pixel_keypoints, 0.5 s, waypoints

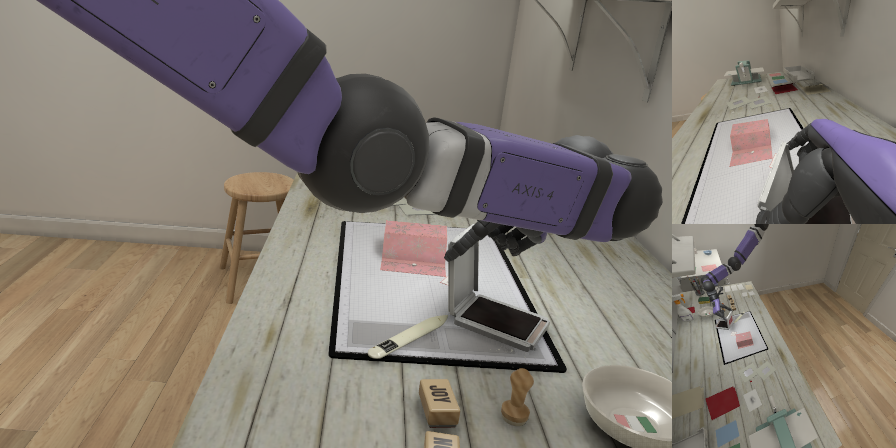R 186 26 785, -58 56 59, 59 -22 78, 53, tips 14 -3 122, 16 97 121, 7 32 71, -8 29 65, -17 31 57. Base. Camera 434, 4 -92 -39

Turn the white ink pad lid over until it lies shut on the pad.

R688429503619531495642510502t500495500i500504499m500500500r500500500l500500500 B500500500
